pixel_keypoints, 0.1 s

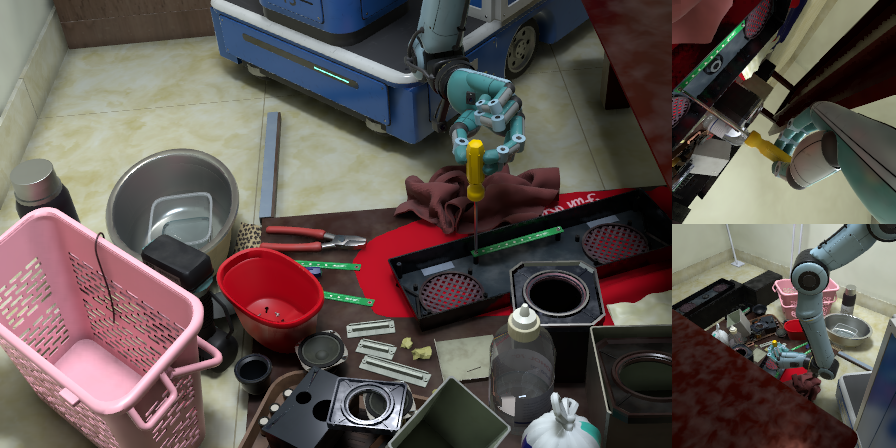R 197 -94 1279, -34 62 -70, 94 17 -31, 17, tips 17 39 147, 28 74 149, 8 74 149, -12 51 66, -26 49 61. Camera 1002, -10 -75 -65

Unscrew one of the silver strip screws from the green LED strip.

R634331508629401500645401506t506529489i498482493m499484492r500500500l501499501
